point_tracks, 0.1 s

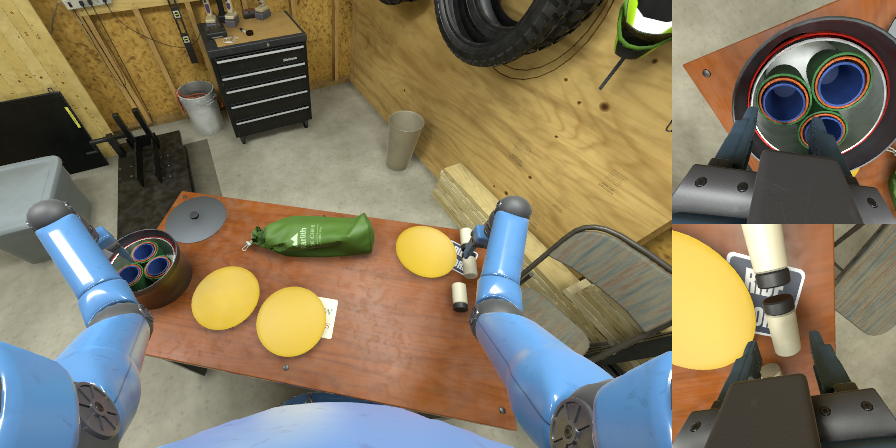R 445 97 903, 0 59 81, 98 14 -11, 56. L -608 115 795, -1 59 81, 64 -62 45, 58. Base. Head 0 54. Camera 875, 0 -59 -81
0: (493.7, 232.5, 0.806)
1: (464.3, 252.2, 0.907)
2: (489.4, 255.9, 0.899)
10: (84.9, 241.5, 0.698)
11: (128.8, 255.3, 0.813)
12: (100.8, 274.6, 0.778)
base: (0.000, 0.000, 0.000)
head: (0.000, 0.942)

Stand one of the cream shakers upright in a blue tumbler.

0: (491.7, 234.9, 0.816)
1: (462.8, 254.1, 0.917)
2: (487.6, 257.8, 0.909)
10: (85.0, 241.5, 0.698)
11: (128.9, 255.3, 0.813)
12: (100.9, 274.6, 0.778)
base: (0.000, 0.000, 0.001)
